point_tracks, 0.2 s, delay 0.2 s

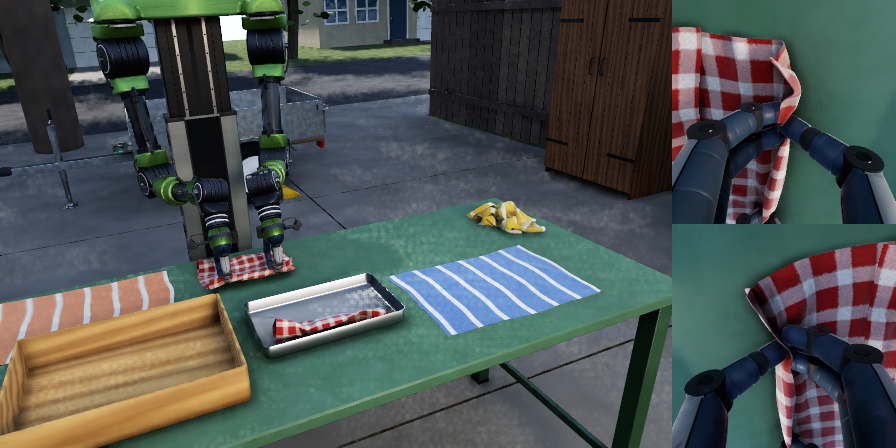R -299 146 1372, 4 91 42, -35 -38 86, 0, tips 0 -5 142, 12 7 145, -12 7 145. L -168 121 1410, 2 90 43, 38 39 -84, 0, tips 0 6 142, 12 -6 145, -12 -6 145. Base. Camera 673, -5 -92 -39
0: (219.1, 237.1, 1.322)
1: (225.5, 278.4, 1.364)
2: (224.3, 275.0, 1.381)
3: (0.000, -0.005, 0.142)
4: (0.012, 0.007, 0.145)
5: (-0.012, 0.007, 0.145)
10: (271.3, 227.9, 1.358)
11: (275.7, 268.1, 1.402)
12: (273.7, 264.7, 1.418)
13: (0.000, 0.006, 0.142)
14: (0.012, -0.006, 0.145)
15: (-0.012, -0.006, 0.145)
base: (0.000, 0.000, 0.000)

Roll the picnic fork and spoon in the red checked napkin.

0: (216.8, 227.9, 1.329)
1: (224.3, 270.8, 1.359)
2: (223.2, 268.1, 1.377)
3: (0.000, 0.002, 0.139)
4: (0.012, 0.001, 0.142)
5: (-0.012, 0.001, 0.142)
10: (268.5, 218.8, 1.366)
11: (274.5, 260.8, 1.397)
12: (272.6, 258.3, 1.415)
13: (0.000, -0.001, 0.140)
14: (0.012, 0.001, 0.142)
15: (-0.012, 0.000, 0.143)
